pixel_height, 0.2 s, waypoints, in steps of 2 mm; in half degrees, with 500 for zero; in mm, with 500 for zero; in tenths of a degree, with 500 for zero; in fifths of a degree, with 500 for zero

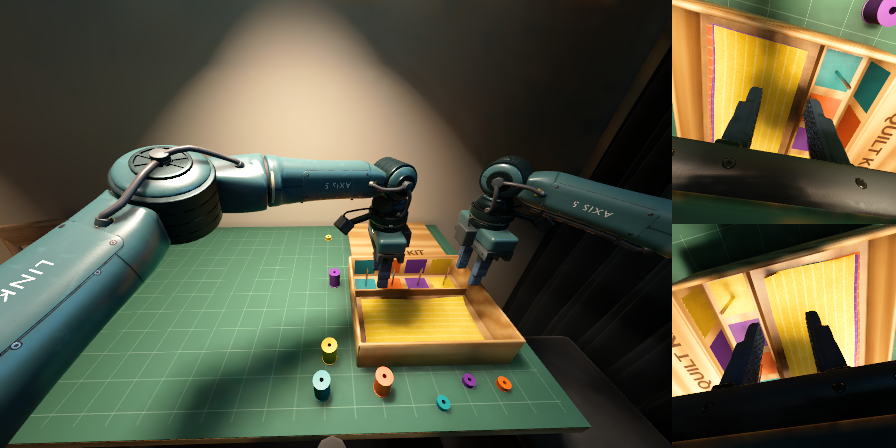R 283 334 359, 0 100 -1, 2 -1 -100, 41. L 94 336 354, 0 100 -1, -3 1 100, 41. Base. Head -1 31. Camera 1260, 0 52 86, 100 0 0

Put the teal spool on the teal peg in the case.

R474271471499500500503 L382273470500500500503 B499500499
